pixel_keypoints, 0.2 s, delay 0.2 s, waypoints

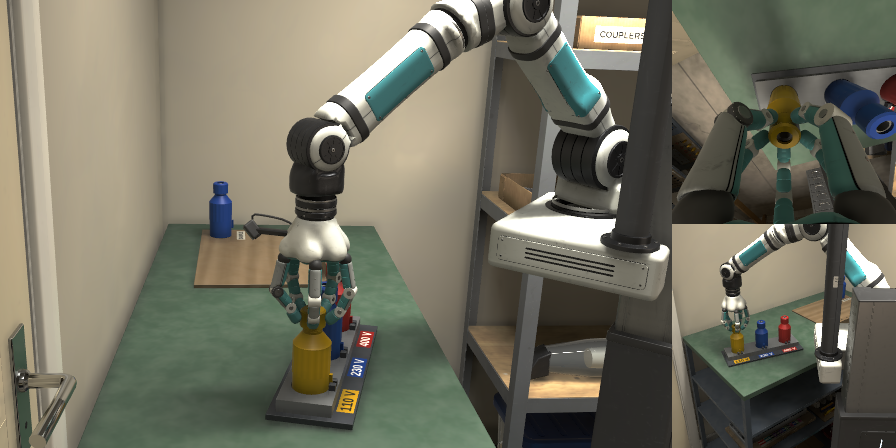R -35 131 1098, -4 96 27, 93 -6 36, 37, tips 0 -26 147, 25 -8 147, 16 22 148, -16 22 147, -24 -8 147. Base. Camera 581, 4 -96 -27

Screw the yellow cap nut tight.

R478516501463628511489631490t500514494i481506491m488483490r512484491l517505490 B500500500
